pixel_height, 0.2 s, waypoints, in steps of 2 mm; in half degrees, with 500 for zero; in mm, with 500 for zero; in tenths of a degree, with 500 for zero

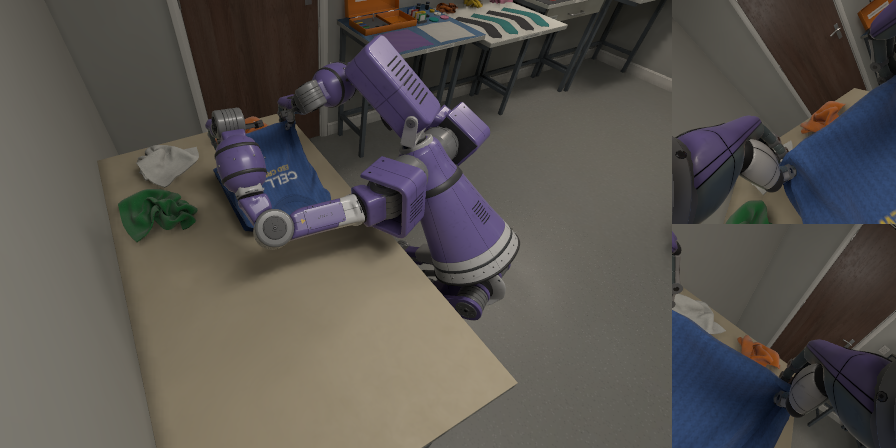R -148 696 1095, -12 97 20, -51 -23 83, 3, tips 17 40 123, 22 60 126, 4 57 126, -13 51 122. L -322 696 974, -12 97 20, 51 23 -83, 1, tips 22 -42 122, 23 -60 126, 5 -57 126, -12 -51 122. Base. Camera 1697, 1 73 69, 100 -2 0

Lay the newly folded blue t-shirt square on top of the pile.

R284125495497500499497t503533482i497475489m500488494r500498499 L224146496497500498499t498470483i497525488m499512494r500500500 B500500500
